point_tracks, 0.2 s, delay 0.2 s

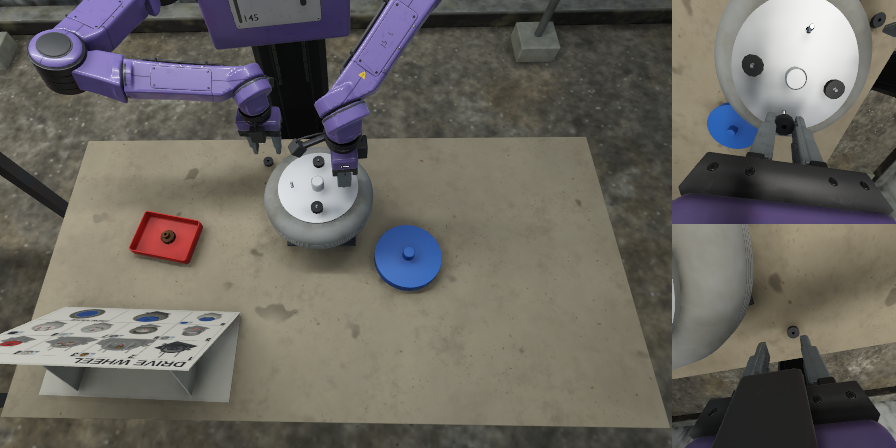R -171 -191 1029, 3 42 91, -100 -1 4, 46. L 16 -105 883, 3 42 91, -7 -90 42, 25. Base. Camera 957, -3 -42 -91
0: (256.3, 114.0, 0.920)
1: (279.3, 146.1, 1.027)
2: (253.1, 145.9, 1.030)
10: (341.9, 140.0, 0.774)
11: (341.8, 164.8, 0.893)
12: (343.5, 183.0, 0.874)
base: (0.000, 0.000, 0.000)

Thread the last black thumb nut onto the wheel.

0: (256.0, 123.8, 0.985)
1: (277.7, 151.7, 1.094)
2: (252.9, 153.6, 1.094)
10: (341.9, 140.0, 0.774)
11: (342.4, 169.8, 0.888)
12: (343.1, 177.9, 0.879)
